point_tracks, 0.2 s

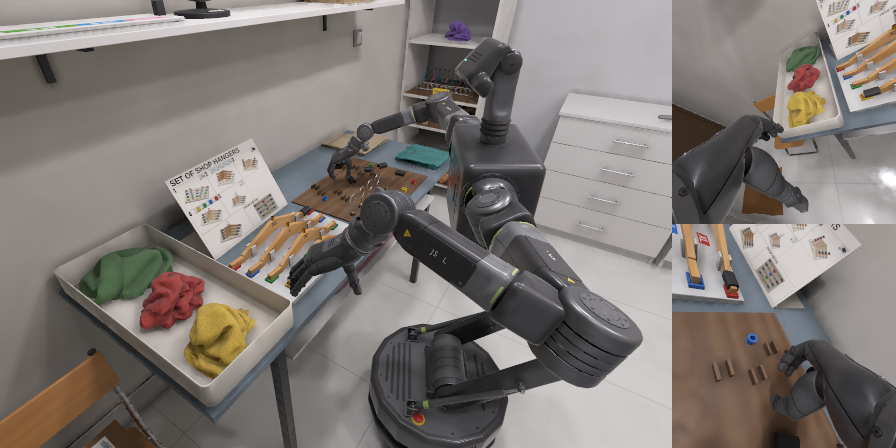R 20 -204 1586, 0 82 57, -99 6 -9, 36, tips 15 21 124, 24 72 125, 6 72 125, -10 40 66, -21 39 60. L -16 123 722, 0 82 57, 99 9 -14, 96, tips 15 12 123, 21 -106 124, 4 -106 125, -13 -107 122, -28 -104 102. Base. Camera 806, 0 -82 -57
0: (339.8, 150.2, 1.518)
1: (345.8, 175.7, 1.589)
2: (333.1, 176.4, 1.584)
3: (0.015, 0.021, 0.124)
4: (0.024, 0.072, 0.125)
5: (0.006, 0.072, 0.125)
6: (-0.010, 0.040, 0.066)
7: (-0.021, 0.039, 0.060)
10: (325.8, 236.6, 0.654)
11: (356.0, 288.6, 0.714)
12: (298.5, 281.7, 0.731)
13: (0.015, 0.012, 0.123)
14: (0.021, -0.106, 0.124)
15: (0.004, -0.106, 0.125)
16: (-0.013, -0.107, 0.122)
17: (-0.028, -0.104, 0.102)
base: (0.000, 0.000, 0.000)

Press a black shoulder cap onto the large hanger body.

0: (346.5, 146.9, 1.554)
1: (351.9, 171.7, 1.627)
2: (339.7, 172.9, 1.617)
6: (-0.010, 0.040, 0.065)
10: (325.9, 236.5, 0.654)
11: (356.0, 288.5, 0.714)
12: (298.5, 281.6, 0.731)
